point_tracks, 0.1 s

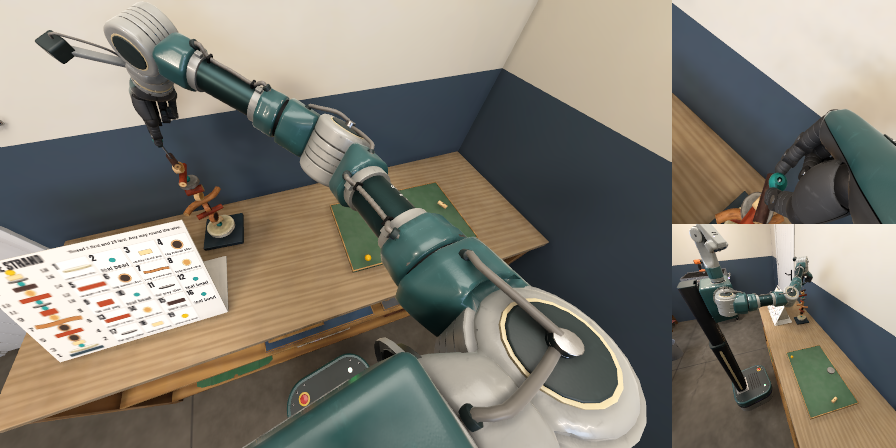R -402 -194 501, -24 72 65, -61 -64 48, 5, tips 15 32 125, 16 61 125, 7 43 70, -10 41 62, -21 40 57. Base. Head -28 55. Camera 689, 0 -57 -82
0: (137.1, 74.4, 0.423)
1: (156.5, 138.7, 0.495)
2: (154.0, 133.7, 0.507)
3: (0.015, 0.032, 0.125)
4: (0.016, 0.061, 0.125)
5: (0.007, 0.043, 0.070)
6: (-0.010, 0.041, 0.062)
7: (-0.021, 0.040, 0.057)
base: (0.000, 0.000, 0.000)
head: (-0.481, 0.955)

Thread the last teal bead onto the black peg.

0: (139.6, 78.2, 0.428)
1: (158.2, 140.8, 0.501)
2: (156.1, 136.8, 0.511)
3: (0.016, 0.036, 0.124)
4: (0.016, 0.056, 0.124)
5: (0.007, 0.043, 0.071)
7: (-0.021, 0.039, 0.057)
head: (-0.480, 0.955)
